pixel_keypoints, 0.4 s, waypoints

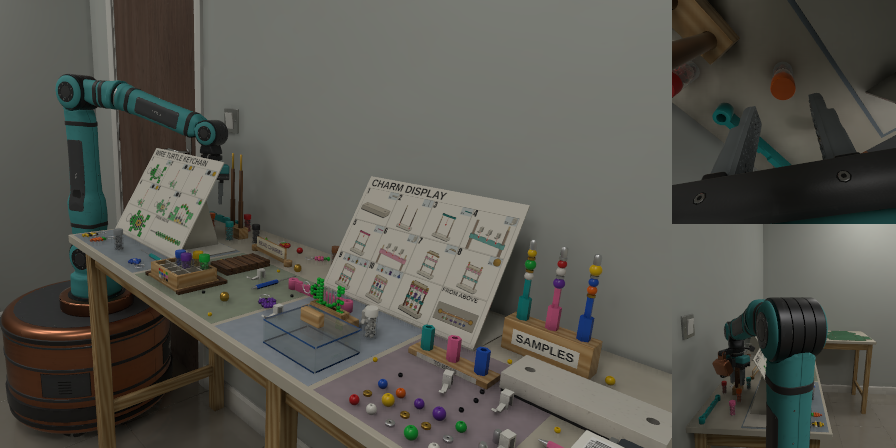R -417 -79 1661, -6 97 23, -95 2 -32, 44. Base. Camera 1233, 5 -97 -23

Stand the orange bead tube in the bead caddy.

R376431505385484505366485505 B500500500
